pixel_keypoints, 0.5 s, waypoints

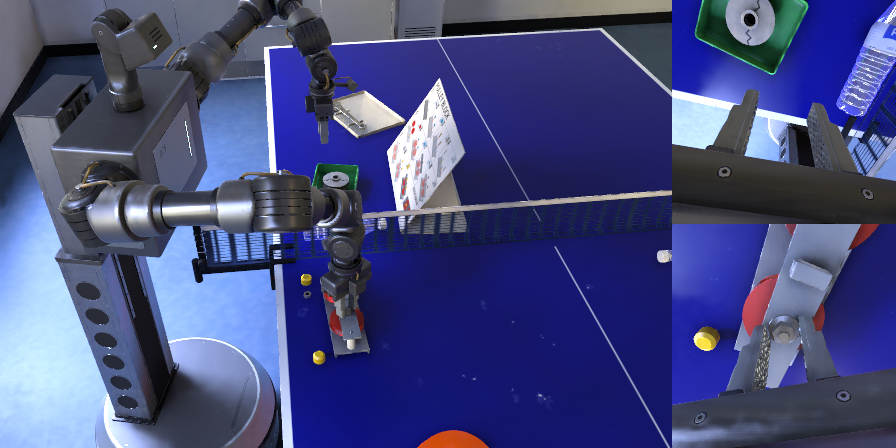R 25 192 1483, 1 78 63, 74 -43 52, 27. L -35 -249 1785, 1 78 63, 13 62 -77, 44. Camera 1160, -1 -78 -63

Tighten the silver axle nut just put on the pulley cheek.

R510565499505627502514618496 L485306500488374500485356500
